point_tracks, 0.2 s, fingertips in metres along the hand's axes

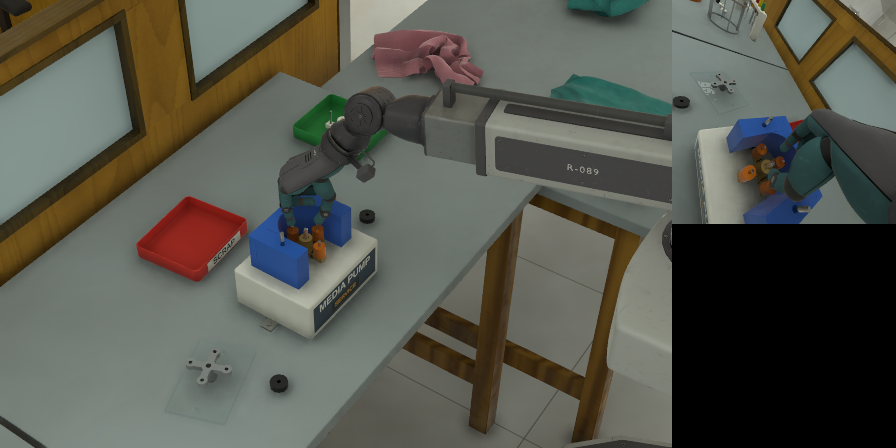R -52 -9 1758, 2 74 67, -100 6 -3, 13, tips 15 25 122, 16 70 123, 6 36 87, -8 31 78, -18 32 71. Base. Camera 1337, -2 -74 -67
0: (300.6, 161.0, 1.677)
1: (313.5, 217.0, 1.758)
2: (293.7, 218.2, 1.757)
3 thumb: (0.015, 0.025, 0.122)
4 index: (0.016, 0.070, 0.123)
5 middle: (0.006, 0.036, 0.087)
6 ring: (-0.008, 0.031, 0.078)
7 little: (-0.018, 0.032, 0.071)
base: (0.000, 0.000, 0.000)

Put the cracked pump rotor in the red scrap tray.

0: (300.7, 165.0, 1.681)
1: (313.6, 220.4, 1.763)
2: (293.8, 221.8, 1.762)
4 index: (0.015, 0.070, 0.123)
7 little: (-0.017, 0.033, 0.071)
